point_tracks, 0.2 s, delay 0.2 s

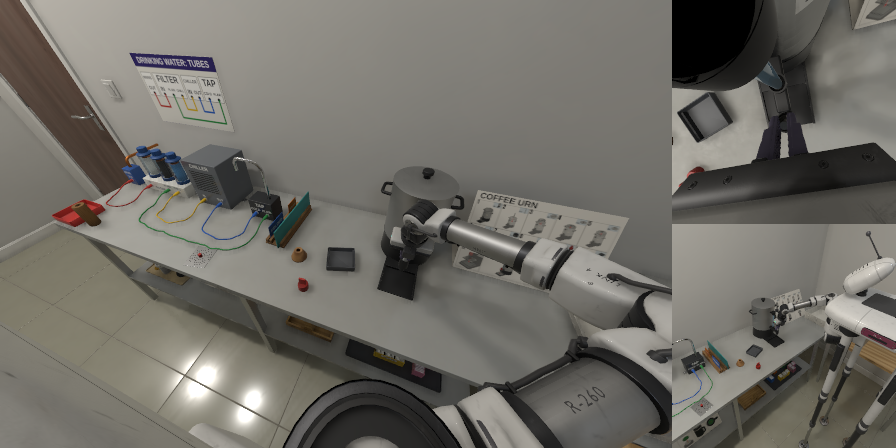R 221 99 707, 11 51 85, 94 24 -26, 11. Base. Camera 715, 0 -74 -68
0: (412.0, 237.0, 0.605)
1: (400.0, 253.1, 0.711)
2: (409.8, 255.8, 0.703)
base: (0.000, 0.000, 0.000)

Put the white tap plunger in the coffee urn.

0: (412.0, 237.0, 0.605)
1: (396.5, 252.2, 0.714)
2: (413.4, 256.8, 0.701)
